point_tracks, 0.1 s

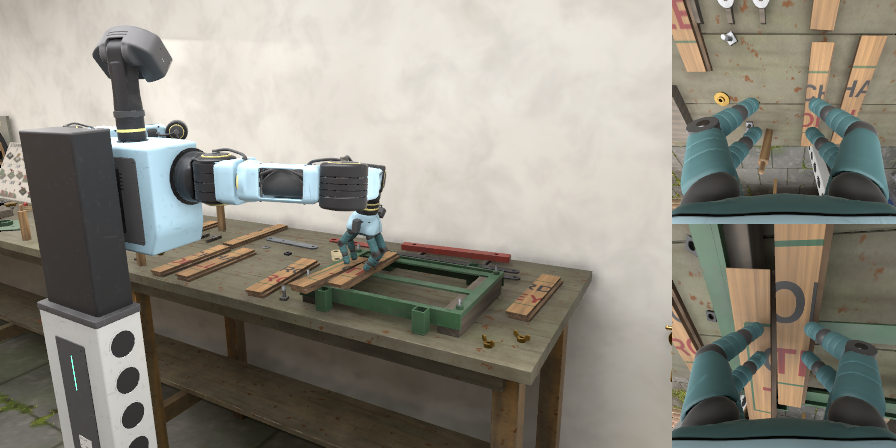R 63 94 1426, -9 93 35, 83 27 -49, 41, tips 18 -29 131, 19 29 130, -19 28 130, -19 -29 130. L -480 -72 1769, 3 97 25, 83 11 -54, 51, tips 19 33 131, 19 -34 131, -19 -34 131, -19 34 131. Base. Camera 1357, -4 -97 -25
0: (364.9, 215.6, 1.384)
1: (349.4, 256.1, 1.441)
2: (369.9, 263.3, 1.411)
3: (0.018, -0.029, 0.131)
4: (0.019, 0.029, 0.130)
5: (-0.019, 0.028, 0.130)
6: (-0.019, -0.029, 0.130)
10: (179.4, 162.7, 1.739)
11: (191.1, 201.4, 1.750)
12: (175.8, 199.4, 1.788)
13: (0.019, 0.033, 0.131)
14: (0.019, -0.034, 0.131)
15: (-0.019, -0.034, 0.131)
16: (-0.019, 0.034, 0.131)
base: (0.000, 0.000, 0.000)

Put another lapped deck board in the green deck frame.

0: (363.9, 216.6, 1.385)
1: (349.7, 257.6, 1.439)
2: (365.2, 263.4, 1.416)
3: (0.018, -0.028, 0.131)
4: (0.019, 0.017, 0.128)
5: (-0.019, 0.017, 0.129)
6: (-0.019, -0.028, 0.130)
10: (179.1, 162.7, 1.739)
11: (190.9, 201.4, 1.750)
12: (175.5, 199.4, 1.789)
13: (0.019, 0.034, 0.131)
